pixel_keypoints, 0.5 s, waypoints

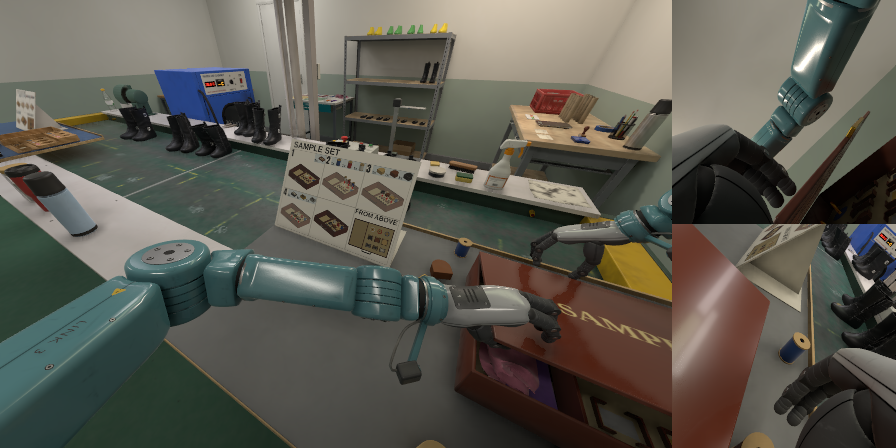R 521 102 531, -2 85 53, -67 -40 62, 51, tips 15 14 124, 21 79 125, 4 80 125. L 269 162 322, 73 58 36, -68 55 49, 37, tips 15 -21 125, 21 -73 125, 4 -73 125. Base. Head 0 37. Camera 489, 0 -80 -60

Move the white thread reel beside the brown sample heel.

R743506517731579518698558508t500500500i500500500m500500500 L644609498666674495706658502t500498499i500500500m499500500 B500500500 E500500
